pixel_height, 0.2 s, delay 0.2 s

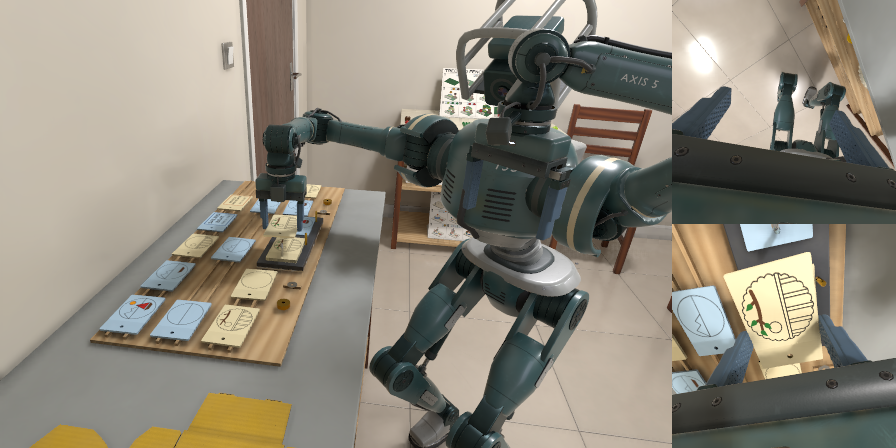R -118 464 956, 0 100 0, 100 0 -10, 73. L 244 252 566, 0 100 0, -59 0 81, 110. Base. Camera 560, 1 43 90, 100 -2 0

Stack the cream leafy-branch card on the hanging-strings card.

R283231085499500500490 L504213309
